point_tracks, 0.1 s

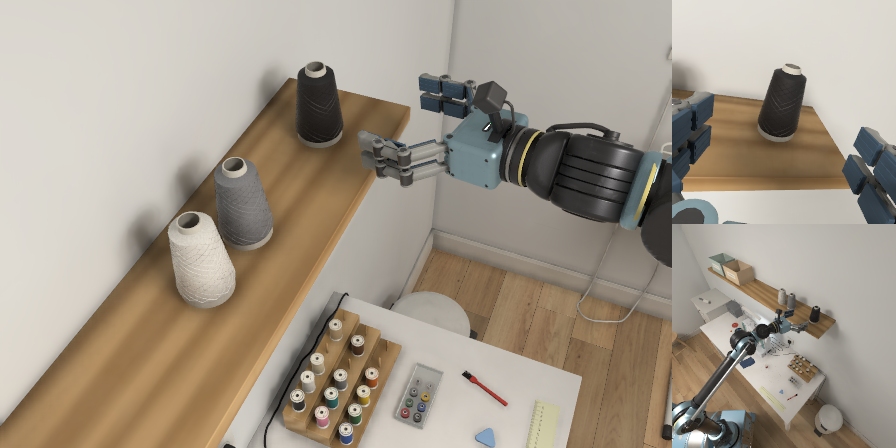R 70 -129 812, -78 -33 53, 60 -61 51, 120. Camera 2023, -4 -67 -74
0: (479.9, 143.2, 0.749)
1: (358.7, 149.1, 0.776)
2: (422.3, 88.5, 0.848)

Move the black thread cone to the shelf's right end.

done
